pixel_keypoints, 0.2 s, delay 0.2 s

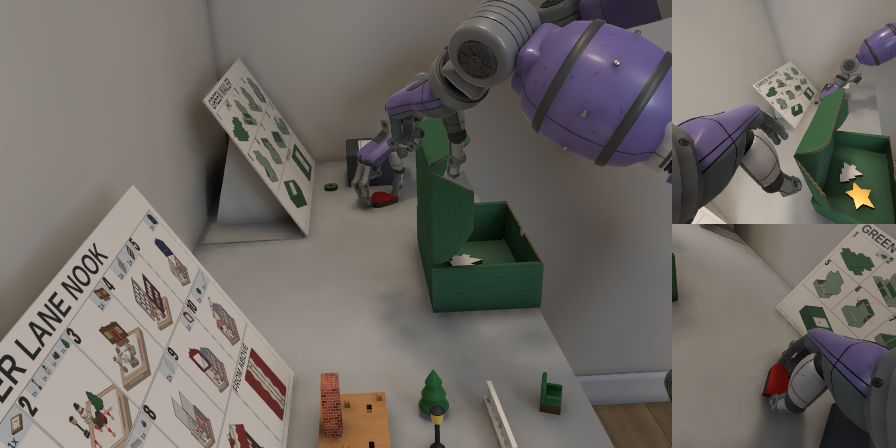R 91 -57 1301, 6 92 39, -92 20 -33, 42, tips 15 17 124, 25 78 125, 6 70 124, -10 40 60. L 117 -86 819, 13 73 67, 68 42 -60, 62, tips 15 -8 124, 24 -85 125, 7 -85 125, -10 -40 67. Base. Camera 1273, -7 -91 -40

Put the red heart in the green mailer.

R542359495554444493533450497t502518497i498486498m500495498r500502496 L587272500618416498566380501i500500500m500500500r500500500
